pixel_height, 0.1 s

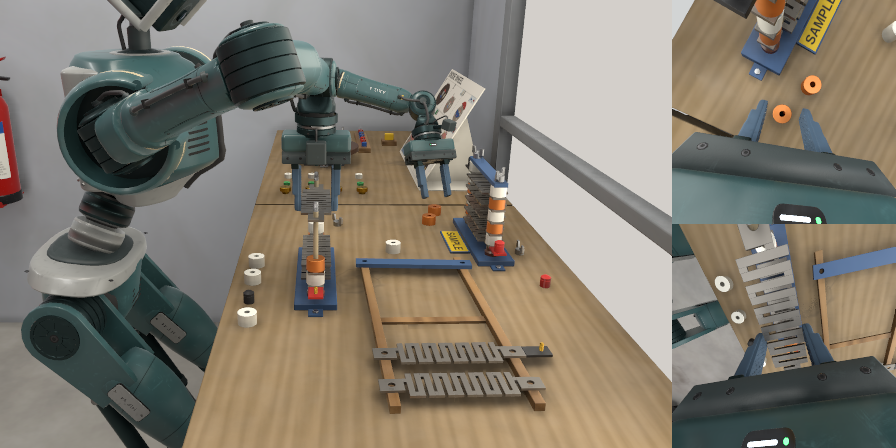R -29 339 1055, 0 100 1, 100 0 2, 50. L 235 436 1446, 14 86 -48, -96 0 -28, 46. Base. Camera 490, 0 34 94, 100 -1 0

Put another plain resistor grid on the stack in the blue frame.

R315219119500500500490 L435191053 B500500500
